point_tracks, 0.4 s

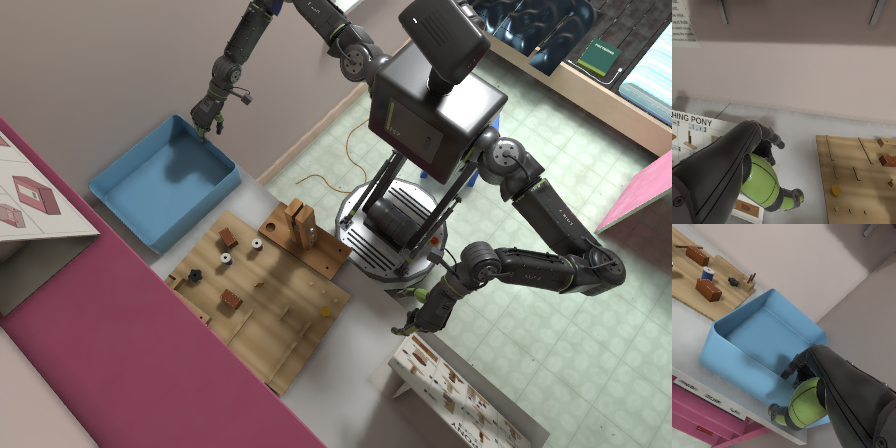R -399 -283 1350, -12 47 87, -66 62 -43, 24, tips 15 19 125, 15 73 125, 6 44 74, -10 40 66, -21 39 59. L 143 200 947, -57 18 80, 21 -91 35, 43, tips 15 -7 124, 16 -87 125, 6 -44 74, -10 -40 66, -21 -39 59. Base. Camera 1261, 1 -36 -93
0: (205.3, 108.3, 1.246)
1: (216.1, 131.2, 1.360)
2: (205.3, 138.5, 1.341)
3: (0.015, 0.019, 0.125)
4: (0.015, 0.073, 0.125)
5: (0.006, 0.044, 0.074)
6: (-0.010, 0.040, 0.066)
7: (-0.021, 0.039, 0.059)
10: (439.3, 311.1, 0.851)
11: (400.5, 297.9, 0.958)
12: (396.0, 325.5, 0.936)
13: (0.015, -0.007, 0.124)
14: (0.016, -0.087, 0.125)
15: (0.006, -0.044, 0.074)
16: (-0.010, -0.040, 0.066)
17: (-0.021, -0.039, 0.059)
base: (0.000, 0.000, 0.000)

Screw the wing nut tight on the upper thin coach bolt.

0: (205.4, 108.5, 1.245)
1: (215.7, 131.8, 1.358)
2: (205.8, 138.5, 1.341)
3: (0.015, 0.023, 0.125)
4: (0.015, 0.068, 0.126)
5: (0.006, 0.044, 0.073)
6: (-0.010, 0.041, 0.066)
10: (439.2, 311.1, 0.851)
11: (400.4, 297.9, 0.959)
12: (396.0, 325.6, 0.936)
14: (0.015, -0.087, 0.126)
15: (0.006, -0.044, 0.073)
